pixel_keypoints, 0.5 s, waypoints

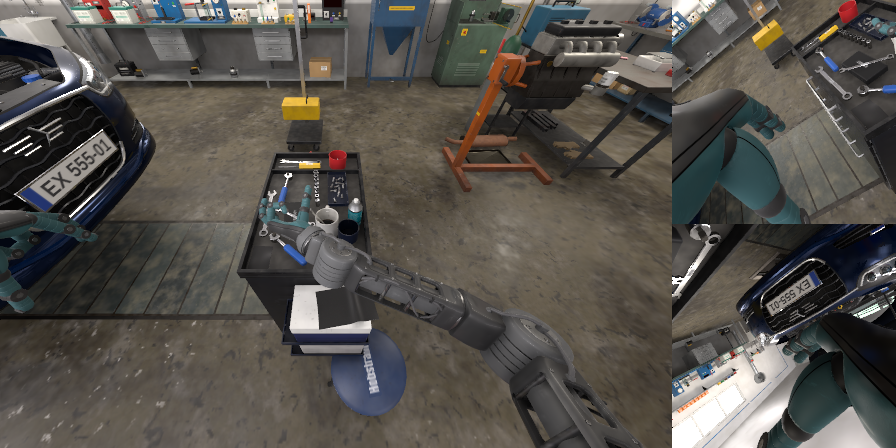R -120 -65 552, -14 -89 43, -92 28 28, 96, tips 15 -12 123, 24 105 124, 6 106 125, -10 40 66. L -431 65 345, 0 64 77, 0 77 -64, 96, tips 15 12 123, 24 -105 124, 6 -106 125, -10 -41 66. Base. Head 0 50. Camera 1487, 0 -64 -77

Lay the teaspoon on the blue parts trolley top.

R459547545484486600446501588t500500500i499500500r500501500 L131481499t500500500i499500500m500500500r500500500 B500500500 E501500
